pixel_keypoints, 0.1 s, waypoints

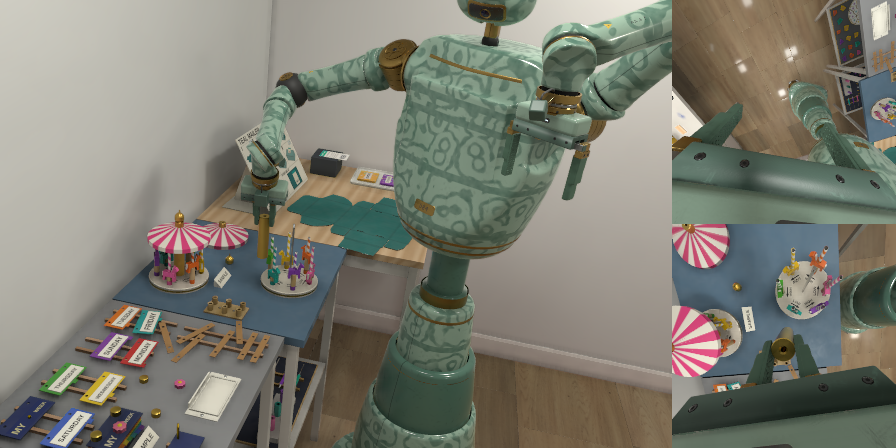R -185 -10 1680, -8 77 63, 99 15 -6, 28. L 337 -74 1091, -10 90 42, -65 -38 66, 110. Base. Camera 948, 11 -90 -42

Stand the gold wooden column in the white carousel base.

R441402504435457505449461503 L716329501667414501733453501 B500500500
